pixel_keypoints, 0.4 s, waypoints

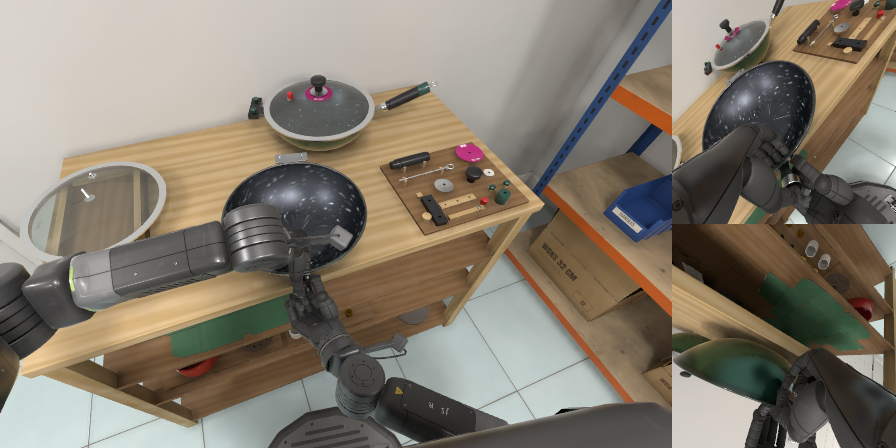R -55 95 636, -35 -92 19, -34 32 88, 0, tips 19 37 106, 19 55 108, 7 45 75, -10 41 68, -21 40 61. L -62 99 610, 10 76 64, 0 64 -77, 42, tips 15 -17 124, 21 -76 125, 4 -72 125, -12 -71 122, -27 -71 109. Base. Head -10 52. Camera 632, 0 -61 -79

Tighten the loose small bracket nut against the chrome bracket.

R492663499472571495468574503t494497500i506504500m500500499r500500499l500500500 L453506502465594510467565492t501488498i500504500m500503500r500501500l500500500 B500500500
